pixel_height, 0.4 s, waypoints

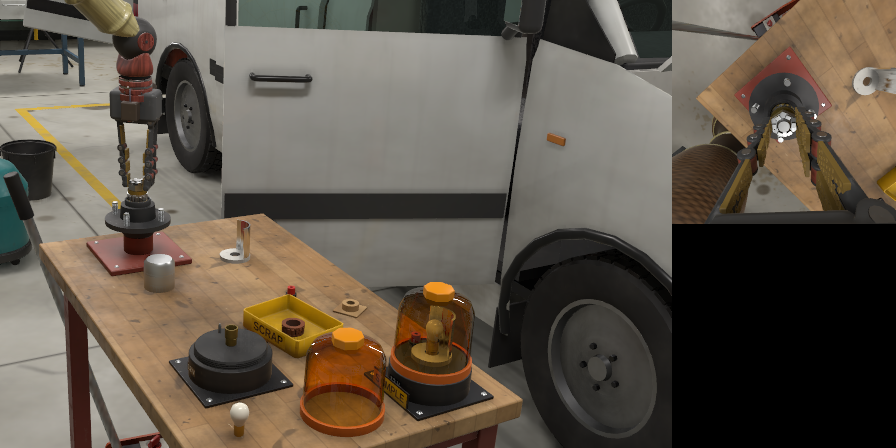R -365 552 1683, 0 100 1, 100 0 -9, 32. Camera 723, 2 35 94, 100 -7 0

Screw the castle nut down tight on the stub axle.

R136176171500499500541
